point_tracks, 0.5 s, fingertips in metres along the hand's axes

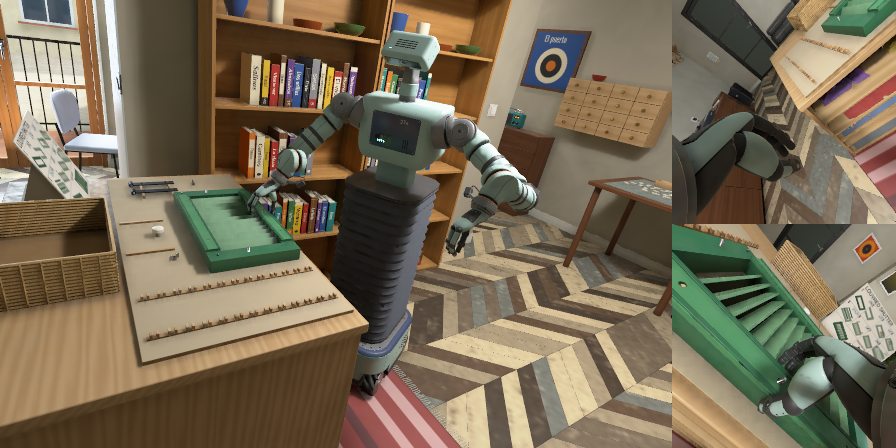R -248 -39 1349, -16 90 41, -85 8 -52, 51, tips 13 6 105, 20 70 105, 5 70 104. L 308 67 1031, -13 90 41, 76 -17 62, 12, tips 12 -27 104, 20 -51 105, 6 -52 105. Base. Camera 600, 13 -90 -40
0: (264.9, 177.7, 1.301)
1: (271.4, 210.7, 1.368)
2: (251.5, 212.0, 1.331)
3 thumb: (0.013, 0.006, 0.105)
4 index: (0.020, 0.070, 0.105)
5 middle: (0.005, 0.070, 0.104)
10: (466.9, 206.0, 0.983)
11: (458.1, 247.6, 1.041)
12: (451.0, 250.2, 1.021)
13 thumb: (0.012, -0.027, 0.104)
14 index: (0.020, -0.051, 0.105)
15 middle: (0.006, -0.052, 0.105)
base: (0.000, 0.000, 0.000)

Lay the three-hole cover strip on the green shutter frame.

0: (264.9, 175.1, 1.297)
1: (272.1, 208.3, 1.365)
2: (250.9, 209.6, 1.326)
3 thumb: (0.013, 0.007, 0.105)
4 index: (0.020, 0.071, 0.105)
5 middle: (0.005, 0.078, 0.105)
10: (466.7, 206.0, 0.982)
11: (458.0, 247.6, 1.041)
12: (450.9, 250.2, 1.021)
13 thumb: (0.013, -0.027, 0.104)
base: (0.000, 0.000, 0.001)
